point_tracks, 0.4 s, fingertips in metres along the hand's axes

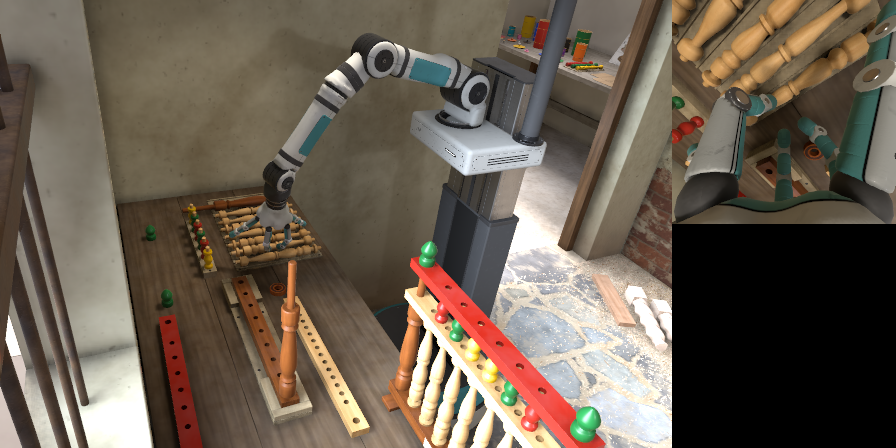R -194 50 1646, -16 72 67, 37 67 -64, 39, tips 0 -27 147, 113 -37 129, 16 22 147, -16 22 147, -113 -37 129. Base. Camera 1004, 7 -85 -52
0: (274.1, 210.3, 1.566)
1: (268.1, 233.0, 1.665)
2: (273.7, 246.4, 1.628)
3 thumb: (0.000, -0.027, 0.147)
4 index: (0.113, -0.037, 0.129)
5 middle: (0.016, 0.022, 0.147)
6 ring: (-0.016, 0.022, 0.147)
7 little: (-0.113, -0.037, 0.129)
base: (0.000, 0.000, 0.000)

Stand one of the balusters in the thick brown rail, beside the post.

0: (274.1, 211.6, 1.568)
1: (268.1, 234.1, 1.667)
2: (273.7, 247.5, 1.629)
5 middle: (0.015, 0.022, 0.146)
6 ring: (-0.016, 0.022, 0.146)
7 little: (-0.113, -0.036, 0.128)
